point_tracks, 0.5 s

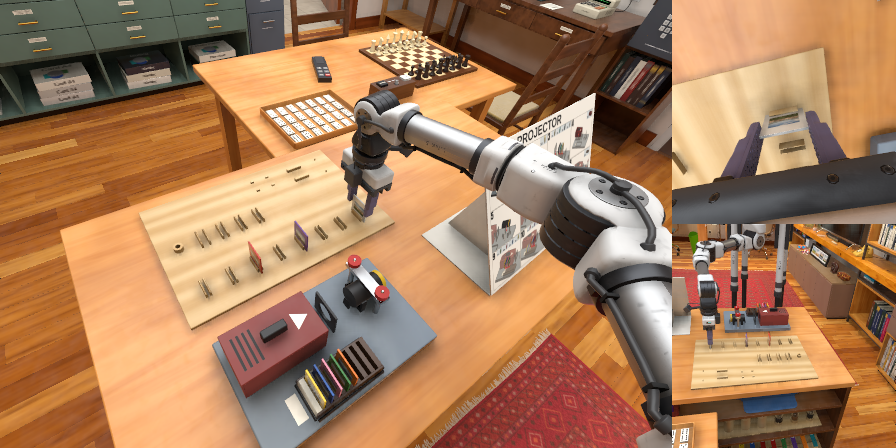R 54 -47 755, -8 66 75, 58 64 -51, 49. Base. Camera 578, 9 -66 -75
0: (367.2, 159.4, 0.665)
1: (349.9, 193.0, 0.772)
2: (368.8, 211.7, 0.737)
base: (0.000, 0.000, 0.000)

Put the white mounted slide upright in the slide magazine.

0: (371.1, 144.6, 0.625)
1: (352.9, 182.9, 0.730)
2: (371.6, 200.8, 0.698)
